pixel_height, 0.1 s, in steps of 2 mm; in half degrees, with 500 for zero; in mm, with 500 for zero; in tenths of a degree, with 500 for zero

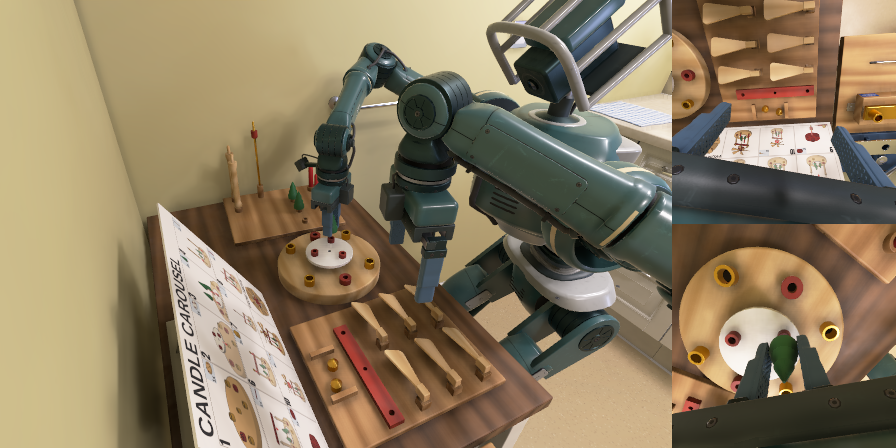R 0 492 727, 0 100 1, 40 -1 92, 29. L 106 325 399, 0 100 0, 15 -1 -99, 110. Base. Camera 1388, 1 55 83, 100 -2 0

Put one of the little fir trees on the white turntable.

R330227445500500500494 L408261531 B500500500
